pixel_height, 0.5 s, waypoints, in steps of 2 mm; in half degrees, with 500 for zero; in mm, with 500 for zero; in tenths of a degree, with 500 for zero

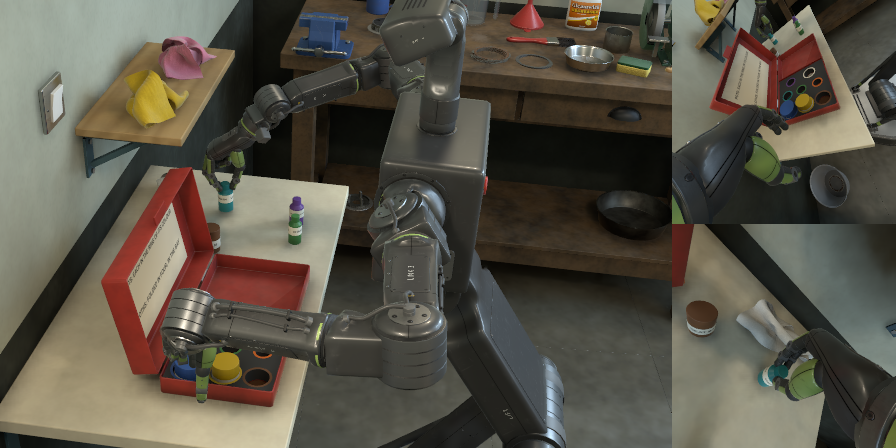R -200 1051 1818, 0 100 0, -100 0 -5, 14, tips 14 30 124, 24 58 125, 7 61 125, -10 41 58, -21 41 52. L -161 961 1076, -1 100 0, 18 0 -98, 63, tips 15 -8 125, 24 -85 126, 7 -86 126, -10 -40 66, -22 -39 60. Base. Camera 1965, 3 53 85, 100 -5 0

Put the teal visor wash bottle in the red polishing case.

R234175477500496500486t502510498i499495498m500496498r499501499l500501499 L199375502500500500501t500500500m500500500r500500500l500500500 B500500500
